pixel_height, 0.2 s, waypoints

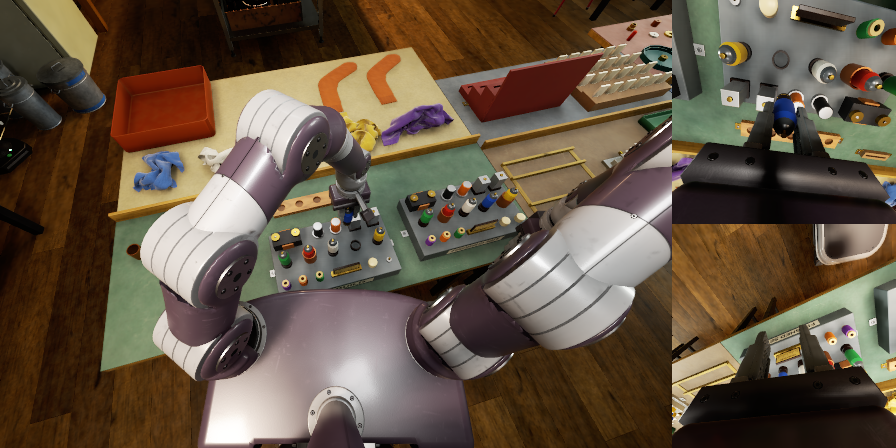R 448 635 263, 1 100 1, -100 1 -1, 41. L 32 684 395, -1 100 1, -96 0 -26, 29. Base. Head 0 62. Camera 866, 0 88 47, 100 0 0

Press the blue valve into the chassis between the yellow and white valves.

R520249231499500499500 L353223165499500500472 B500500500 E496500
